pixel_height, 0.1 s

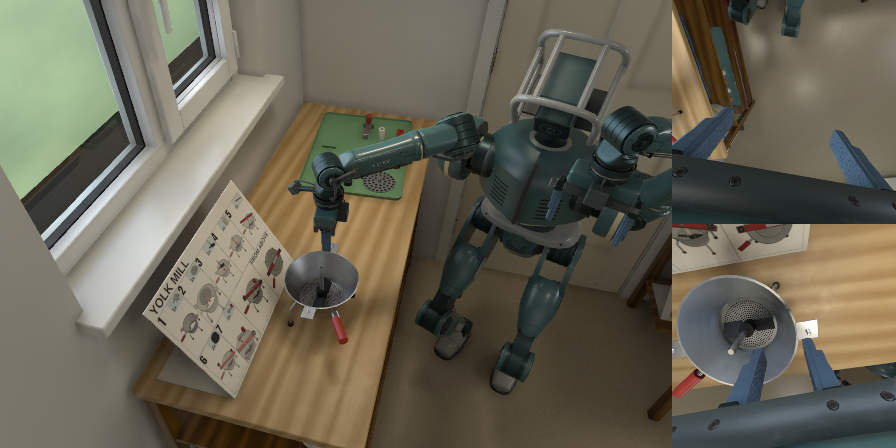R -15 863 848, 0 100 1, 18 -1 98, 42. L 464 653 678, 0 100 0, 82 0 -57, 110. Base. Camera 1054, 0 69 72, 100 0 0

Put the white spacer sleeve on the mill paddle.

R335220189500524501500 L582224401500500500500 B500500500
